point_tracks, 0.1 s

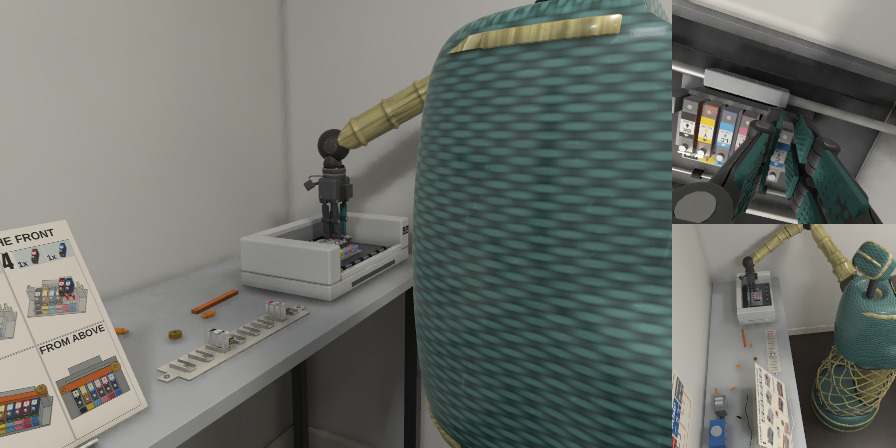R -3 19 1477, 1 98 19, 52 -17 84, 15. Base. Camera 409, -2 -98 -20
0: (333.3, 186.3, 1.453)
1: (330.4, 231.3, 1.462)
2: (337.1, 228.9, 1.491)
base: (0.000, 0.000, 0.000)

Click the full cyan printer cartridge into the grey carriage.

0: (333.5, 186.5, 1.453)
1: (329.2, 232.0, 1.456)
2: (338.5, 228.8, 1.497)
